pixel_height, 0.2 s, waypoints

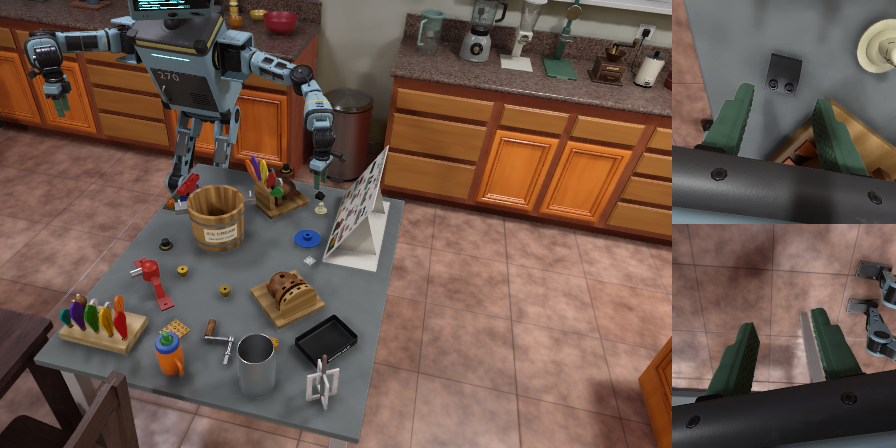R -981 919 1736, -1 100 0, -7 0 100, 44. L 10 1128 1647, -1 100 0, -44 0 -90, 48. Base. Camera 1202, 4 63 78, 100 -7 0

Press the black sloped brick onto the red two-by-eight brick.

L319184061 B500500500
